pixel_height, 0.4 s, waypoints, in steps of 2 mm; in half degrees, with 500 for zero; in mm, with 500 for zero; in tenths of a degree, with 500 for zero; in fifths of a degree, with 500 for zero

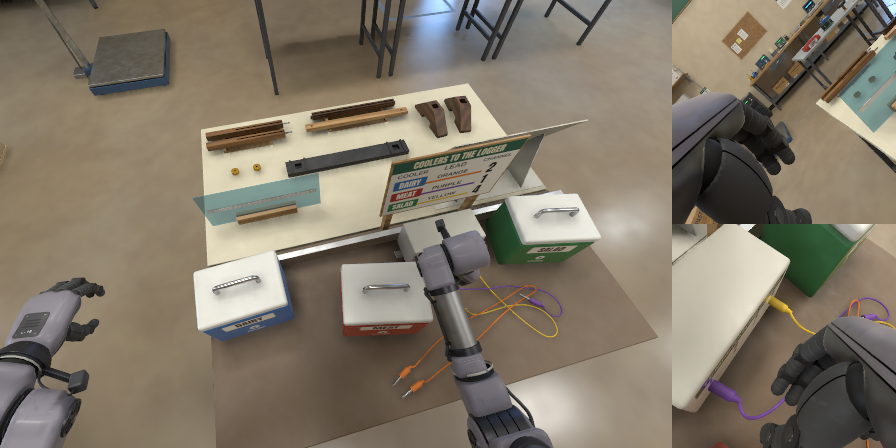R 274 750 292, -36 93 4, 91 34 24, 25, tips 15 27 124, 22 67 125, 5 66 125, -11 40 66, -27 38 59. L -466 584 150, -17 92 34, 7 36 -93, 40, tips 15 -19 124, 23 -75 126, 5 -74 125, -13 -75 122, -34 -75 110. Base. Head -15 60. Camera 1659, 0 87 50, 100 0 0

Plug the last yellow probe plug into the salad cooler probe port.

R443281449499500500499t500500500i500500500m500500500r500500500l500500499 L092307537500500500501t500500500i500501500m500500500r500500500l500500500 B500500500
